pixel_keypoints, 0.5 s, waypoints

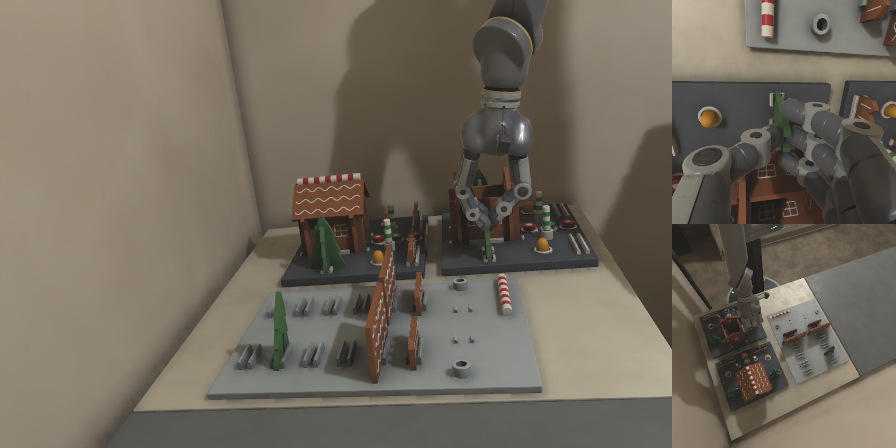R 253 -20 1105, -3 94 33, -99 -9 14, 2, tips 0 -13 176, 30 6 177, 0 12 180, -30 6 177. Base. Camera 446, -13 -94 -30

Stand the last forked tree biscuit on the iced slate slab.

R657377500660483499639480501t500493500i500511501m500506499r500511501 B500500500
